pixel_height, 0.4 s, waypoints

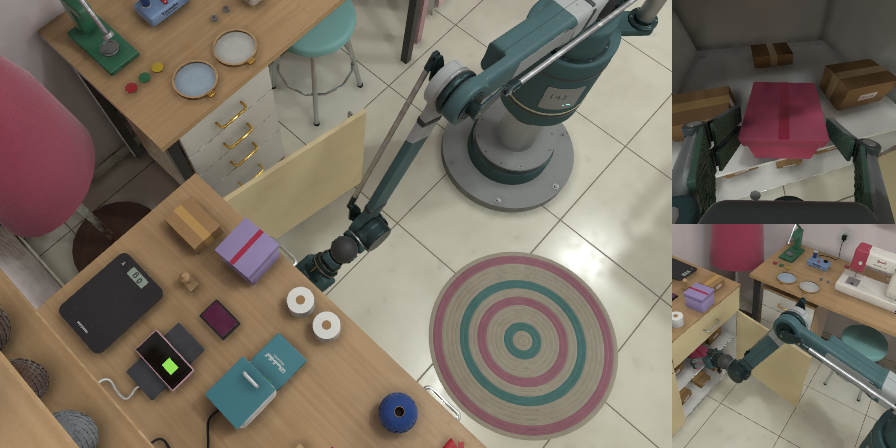R -204 1837 444, -71 56 -43, -51 0 86, 136. Camera 1906, -1 93 37, 100 1 0

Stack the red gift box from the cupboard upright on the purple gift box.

R276305067500500500500
